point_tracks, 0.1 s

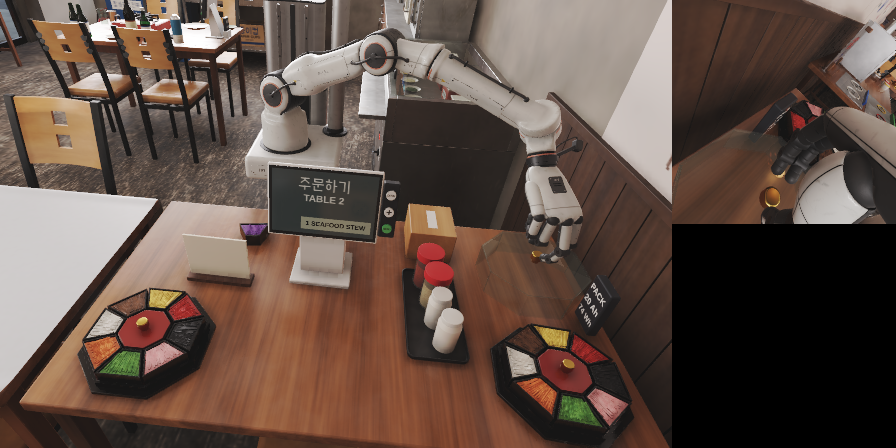R 499 53 962, -4 80 60, 18 60 -78, 41, tips 21 35 177, 34 97 178, 9 98 177, -14 57 94, -30 56 84. Base. Camera 719, 5 -80 -60
0: (560.1, 203.9, 0.890)
1: (534.3, 237.1, 0.986)
2: (548.9, 253.3, 0.938)
3: (0.021, 0.035, 0.177)
4: (0.034, 0.097, 0.178)
5: (0.009, 0.098, 0.177)
6: (-0.014, 0.057, 0.094)
7: (-0.030, 0.056, 0.084)
base: (0.000, 0.000, 0.000)

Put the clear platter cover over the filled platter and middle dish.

0: (556.9, 210.0, 0.900)
1: (532.5, 243.3, 0.993)
2: (545.1, 257.6, 0.952)
3: (0.021, 0.039, 0.177)
4: (0.034, 0.092, 0.178)
5: (0.009, 0.094, 0.177)
6: (-0.014, 0.057, 0.093)
